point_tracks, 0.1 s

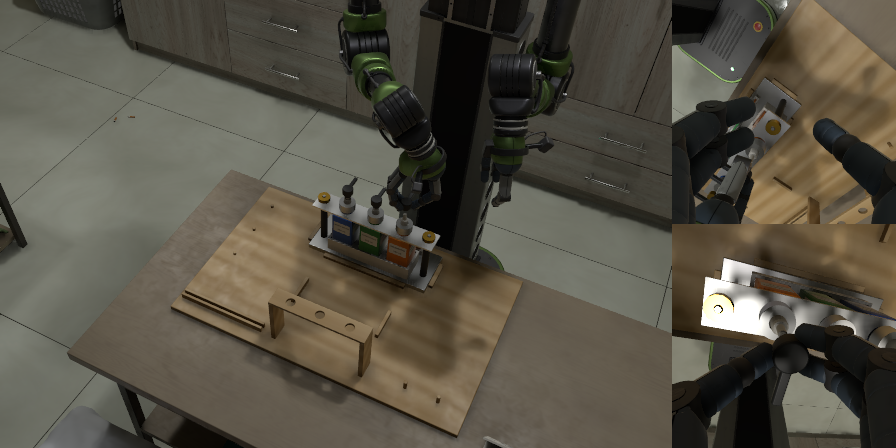R 149 -43 1510, -16 66 73, -98 -20 -3, 12, tips 0 -13 143, 12 16 145, -12 15 145. L 301 -69 1404, -2 57 82, 6 82 -57, 40, tips 0 29 146, 12 -28 147, -12 -28 147. Base. Camera 1298, 1 -68 -73
0: (422.0, 159.6, 1.422)
1: (415.1, 203.5, 1.511)
2: (400.1, 200.4, 1.510)
3: (0.000, -0.013, 0.143)
4: (0.012, 0.016, 0.145)
5: (-0.012, 0.015, 0.145)
10: (506.5, 145.4, 1.305)
11: (495.9, 199.3, 1.387)
12: (490.1, 174.4, 1.421)
13: (0.000, 0.029, 0.146)
14: (0.012, -0.028, 0.147)
15: (-0.012, -0.028, 0.147)
base: (0.000, 0.000, 0.000)

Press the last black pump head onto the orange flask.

0: (422.2, 158.5, 1.420)
1: (412.5, 202.0, 1.508)
2: (402.9, 200.0, 1.508)
3: (0.000, 0.018, 0.123)
4: (0.012, -0.012, 0.132)
5: (-0.012, -0.013, 0.131)
10: (506.5, 145.4, 1.306)
11: (495.9, 199.4, 1.387)
12: (490.0, 174.4, 1.421)
13: (0.000, 0.030, 0.146)
